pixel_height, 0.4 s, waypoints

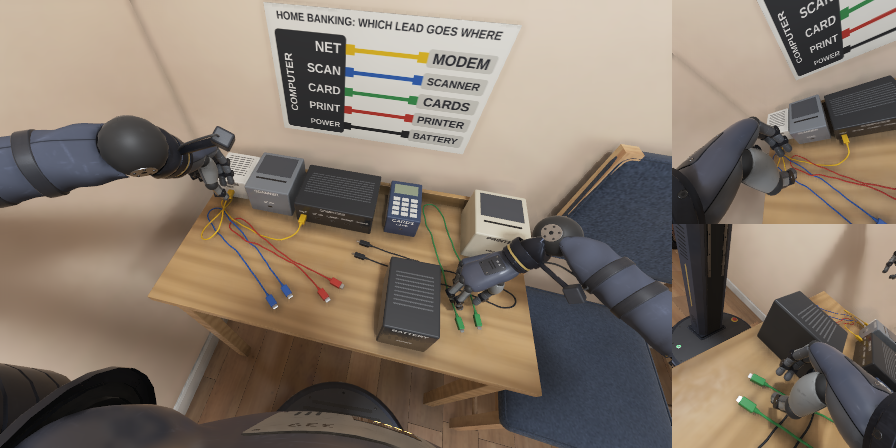R 295 622 232, 1 99 -13, -100 0 -8, 25, tips 15 27 125, 24 67 125, 6 67 125, -10 41 66, -21 39 60. L -224 428 398, 13 99 2, 12 0 -99, 24, tips 15 -27 124, 24 -66 125, 7 -66 125, -10 -40 66, -21 -39 60. Base. Head 9 54. Camera 685, 0 81 58, 100 0 0

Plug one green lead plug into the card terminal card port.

R460319018500499500501t500501500i500500500r500500500l500500500 L224186257t500500500i499501500m500500500r500500500l500500500 B500500500 E500500
